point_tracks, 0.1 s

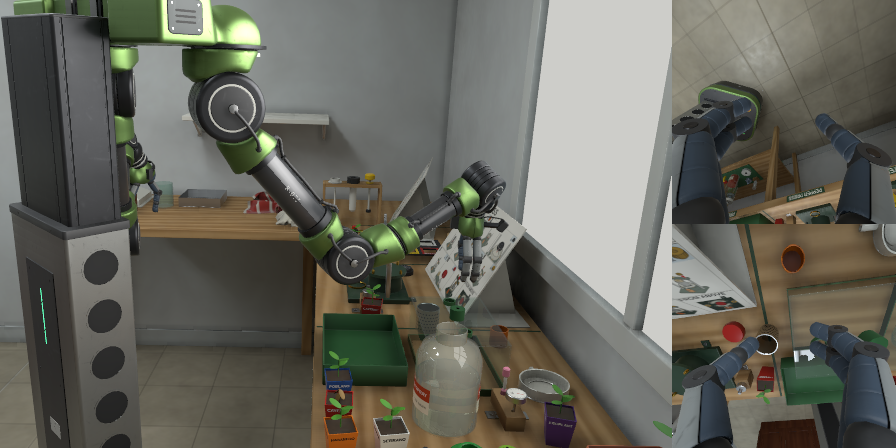R 307 109 1402, -4 96 27, 0 27 -96, 56, tips 0 -37 146, 12 36 147, -12 36 147. L -590 -42 1818, -3 96 27, 52 -22 82, 71, tips 0 45 146, 12 -44 147, -12 -44 147. Base. Camera 1451, 3 -96 -27
0: (469.7, 220.0, 1.370)
1: (461.2, 263.5, 1.439)
2: (467.9, 274.5, 1.366)
3: (0.000, -0.037, 0.146)
4: (0.012, 0.036, 0.147)
5: (-0.012, 0.036, 0.147)
10: (140.5, 170.8, 1.785)
11: (154.3, 206.5, 1.855)
12: (130.8, 212.3, 1.780)
13: (0.000, 0.045, 0.146)
14: (0.012, -0.044, 0.147)
15: (-0.012, -0.044, 0.147)
base: (0.000, 0.000, 0.000)

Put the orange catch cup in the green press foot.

0: (499.6, 224.9, 1.355)
1: (490.0, 268.7, 1.424)
2: (498.8, 280.1, 1.350)
4: (0.012, 0.037, 0.147)
5: (-0.012, 0.037, 0.147)
10: (140.5, 170.8, 1.785)
11: (154.4, 206.5, 1.856)
12: (130.7, 212.3, 1.780)
